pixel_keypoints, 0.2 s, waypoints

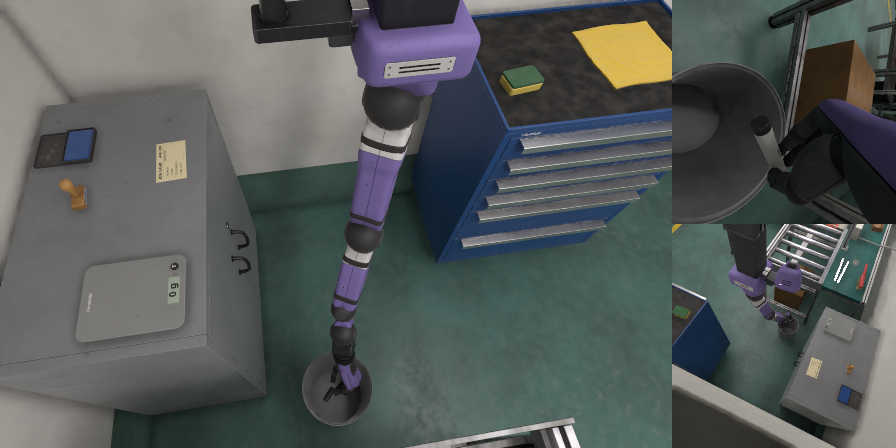R 5 508 1315, -53 63 57, 76 65 0, 11, tips 15 33 122, 21 60 122, 4 59 123, -12 53 119, -28 55 107. Camera 1762, 0 -49 -87

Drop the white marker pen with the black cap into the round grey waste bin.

R521711500498731500503738500t500499500i500501500m500501500r500500500l500500500
